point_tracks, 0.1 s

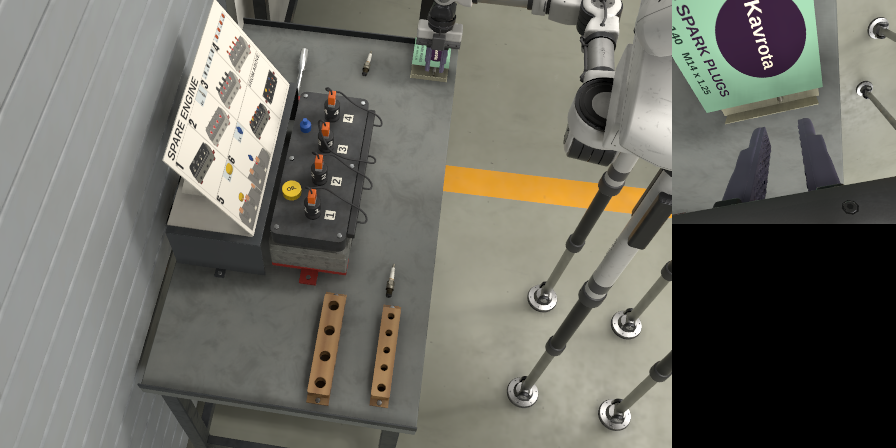R 257 -411 2086, -4 70 72, 99 13 -8, 25. Base. Camera 1681, 0 -48 -87
0: (439.6, 25.1, 2.000)
1: (425.0, 64.3, 2.087)
2: (442.3, 66.4, 2.084)
base: (0.000, 0.000, 0.000)

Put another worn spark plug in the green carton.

0: (426.1, 16.2, 1.988)
1: (408.6, 53.9, 2.081)
2: (433.2, 57.1, 2.076)
